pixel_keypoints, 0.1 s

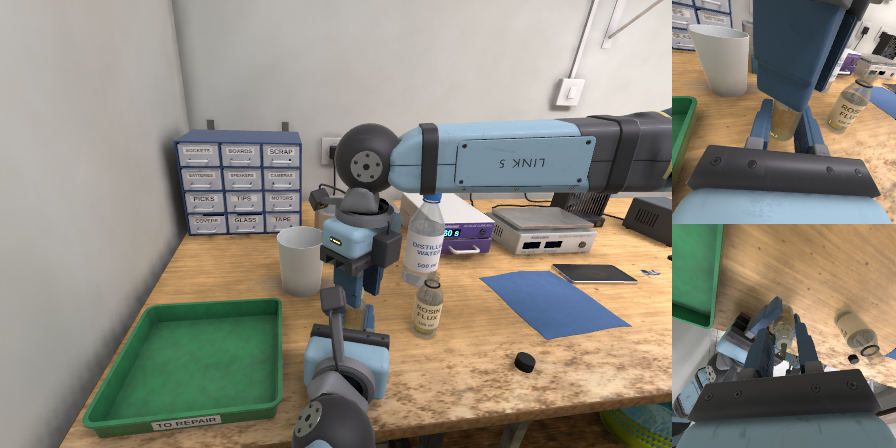R 29 85 430, -5 91 41, 69 -27 67, 29. L 26 133 454, 16 -39 90, 99 11 -13, 29. Camera 363, 5 -91 -41

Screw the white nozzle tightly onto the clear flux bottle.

R528468502514608491526579512 L505749500532643500501635499
